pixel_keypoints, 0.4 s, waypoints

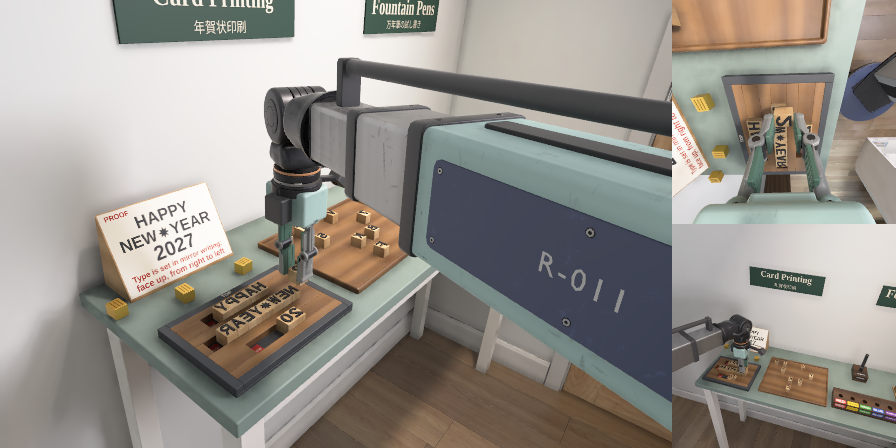R -60 64 679, -5 89 45, 79 31 -53, 23. Base. Camera 434, 5 -89 -44

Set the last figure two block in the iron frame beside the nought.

R436498380433613382443621398 B500500500
